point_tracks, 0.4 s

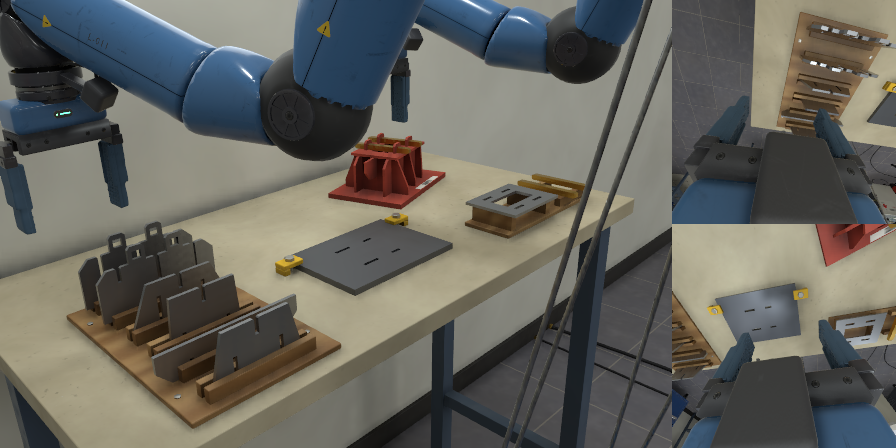R 67 -166 1054, 5 93 37, 73 -28 62, 94. L -290 -19 726, 5 93 37, 73 -28 62, 94. Base. Camera 438, -4 -93 -37
0: (375.0, 41.9, 1.010)
1: (351.4, 126.0, 1.018)
2: (400.5, 112.7, 1.090)
10: (50.1, 97.5, 0.682)
11: (120.6, 192.9, 0.762)
12: (19.5, 220.8, 0.691)
base: (0.000, 0.000, 0.000)

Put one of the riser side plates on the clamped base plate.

0: (377.0, 41.2, 1.009)
1: (353.1, 125.3, 1.018)
2: (402.1, 112.2, 1.089)
10: (52.5, 95.9, 0.681)
11: (122.5, 191.6, 0.761)
12: (21.4, 219.1, 0.690)
base: (0.005, 0.010, -0.012)
